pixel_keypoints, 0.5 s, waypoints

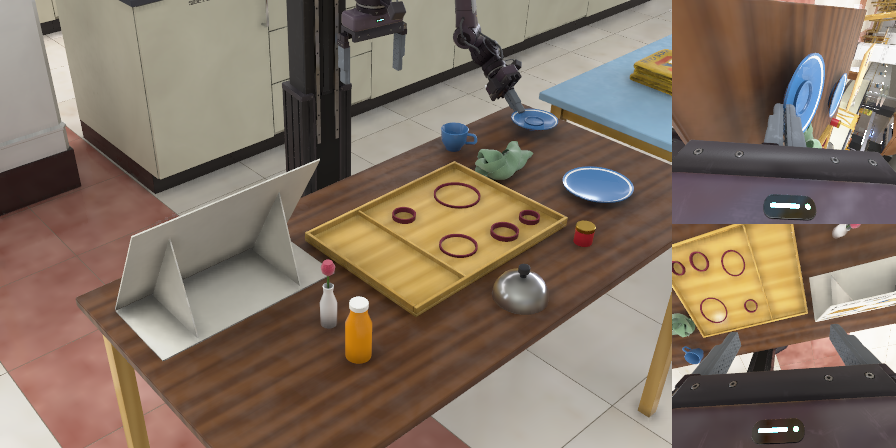R 69 -297 1558, 1 83 56, -85 30 -43, 110. L 527 -327 2322, 42 86 -28, 28 -41 -87, 2. Base. Camera 1062, -1 -83 -56

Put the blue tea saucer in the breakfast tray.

R536179500562259500506280500 L653269422671323419669327416
